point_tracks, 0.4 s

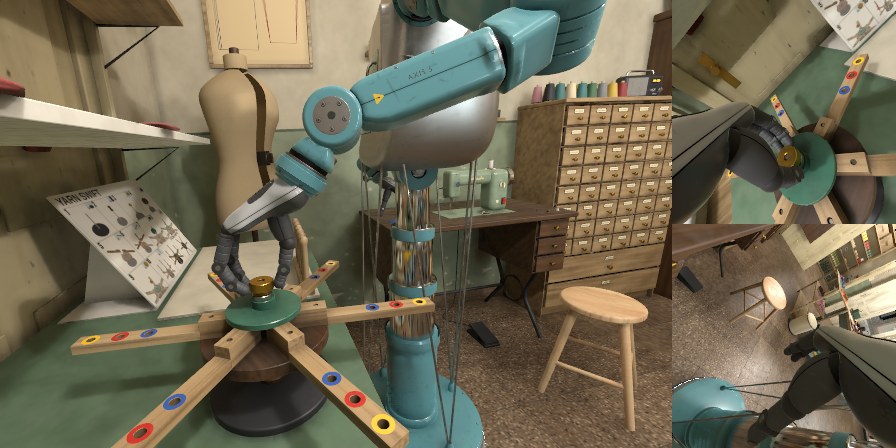R 227 -41 1175, 2 100 -5, 100 -2 2, 96, tips 15 -12 123, 21 106 124, 4 106 125. L -98 76 416, 5 97 24, 98 -9 15, 29, tips 16 -26 124, 24 -69 125, 6 -70 125. Base. Camera 329, -5 -97 -24
0: (394.7, 180.4, 1.181)
1: (380.2, 212.4, 1.174)
2: (411.0, 211.9, 1.177)
3: (0.015, -0.012, 0.123)
4: (0.021, 0.106, 0.124)
5: (0.004, 0.106, 0.125)
10: (250.8, 190.0, 0.387)
11: (280.1, 277.8, 0.420)
12: (242.2, 282.2, 0.412)
13: (0.016, -0.026, 0.124)
14: (0.024, -0.069, 0.125)
15: (0.006, -0.070, 0.125)
base: (0.000, 0.000, 0.000)

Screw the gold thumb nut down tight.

0: (394.7, 180.4, 1.181)
1: (380.1, 212.4, 1.174)
2: (411.0, 211.9, 1.177)
10: (250.3, 189.6, 0.387)
11: (277.1, 272.5, 0.437)
12: (242.3, 288.3, 0.392)
13: (0.016, -0.020, 0.124)
14: (0.024, -0.074, 0.125)
15: (0.006, -0.074, 0.125)
